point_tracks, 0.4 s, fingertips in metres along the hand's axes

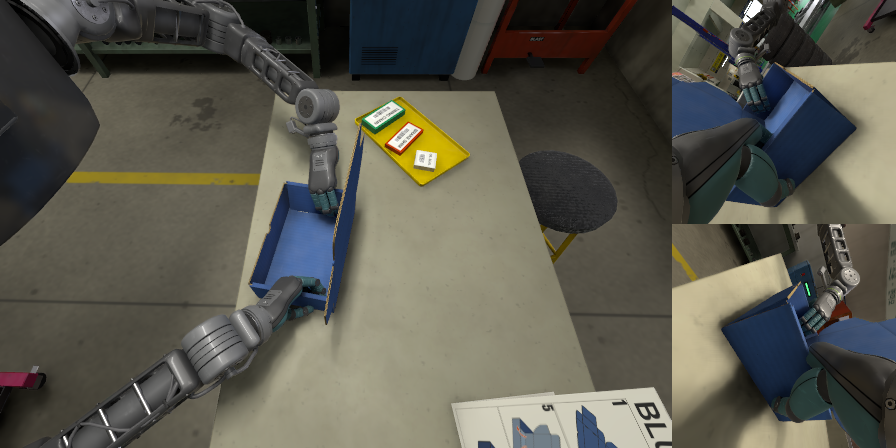R -52 168 643, 60 41 69, 19 -91 38, 5, tips 20 42 124, 21 62 124, 4 63 125, -12 65 121. L -10 -52 768, 33 59 74, 20 -81 56, 19, tips 16 -37 123, 21 -72 125, 4 -71 125, -13 -70 121. Base. Camera 667, -2 -50 -87
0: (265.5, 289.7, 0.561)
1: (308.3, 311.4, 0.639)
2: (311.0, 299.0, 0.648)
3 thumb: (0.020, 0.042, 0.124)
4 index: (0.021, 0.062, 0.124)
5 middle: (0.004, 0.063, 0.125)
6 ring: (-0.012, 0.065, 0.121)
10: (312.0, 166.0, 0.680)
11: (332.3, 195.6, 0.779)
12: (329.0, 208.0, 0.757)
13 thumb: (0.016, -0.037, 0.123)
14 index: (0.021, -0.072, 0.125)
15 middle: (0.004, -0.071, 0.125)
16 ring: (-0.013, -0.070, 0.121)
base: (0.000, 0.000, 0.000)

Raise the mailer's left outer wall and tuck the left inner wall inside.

0: (266.0, 290.0, 0.565)
1: (309.0, 310.7, 0.643)
2: (311.1, 300.9, 0.651)
3 thumb: (0.019, 0.055, 0.119)
4 index: (0.020, 0.054, 0.122)
5 middle: (0.004, 0.060, 0.124)
6 ring: (-0.013, 0.063, 0.121)
10: (313.4, 162.4, 0.690)
11: (331.6, 198.0, 0.780)
12: (329.8, 204.4, 0.766)
13 thumb: (0.020, -0.071, 0.105)
14 index: (0.020, -0.047, 0.117)
15 middle: (0.005, -0.060, 0.122)
16 ring: (-0.012, -0.063, 0.120)
